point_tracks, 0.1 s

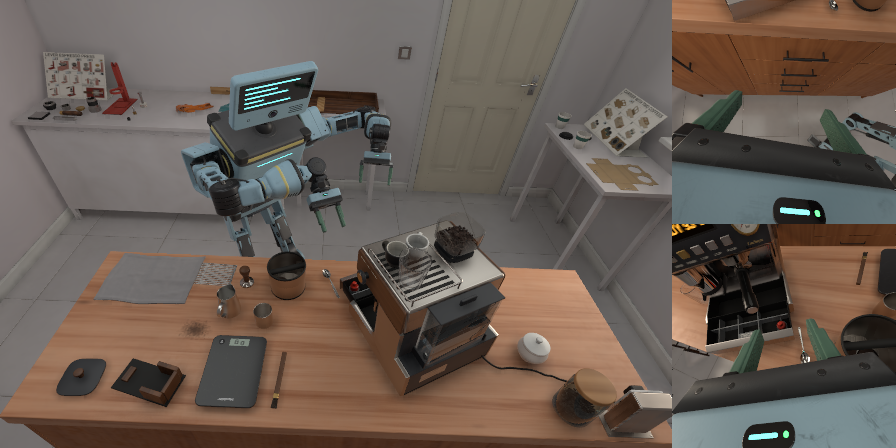R -8 7 1256, 32 93 -15, -91 26 -33, 60. L 165 -182 1580, -11 99 1, -98 -11 18, 110. Base. Camera 1075, 3 -75 -66
0: (321.4, 192.4, 1.275)
1: (343.2, 221.9, 1.270)
2: (321.7, 228.1, 1.243)
10: (377.0, 152.2, 1.579)
11: (358.7, 178.8, 1.592)
12: (389.0, 181.6, 1.568)
base: (0.000, 0.000, 0.000)

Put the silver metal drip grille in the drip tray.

0: (320.9, 192.6, 1.274)
1: (342.8, 222.2, 1.269)
2: (321.3, 228.4, 1.242)
10: (376.6, 152.2, 1.578)
11: (358.4, 178.9, 1.591)
12: (388.7, 181.6, 1.567)
base: (-0.005, -0.009, -0.062)
